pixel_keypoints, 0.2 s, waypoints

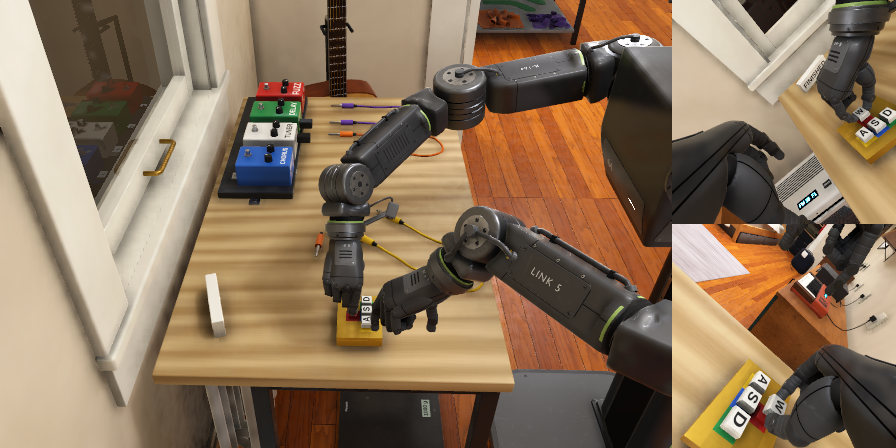R 27 134 1018, 1 78 63, -4 63 -77, 6, tips 13 27 104, 13 53 105, 5 37 55, -9 35 48, -18 34 44. L 95 144 867, 1 78 63, 100 0 -2, 46, tips 13 0 105, 13 -79 105, 6 -37 62, -8 -34 55, -18 -33 50. Base. Camera 801, -1 -78 -63

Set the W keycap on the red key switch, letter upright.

R515539504515611501515625506t500507498i501494498m500500500r500500500l500500500 L571557500590649500542649500t500500500i500500500m500500500r500500500l500500500 B500500500
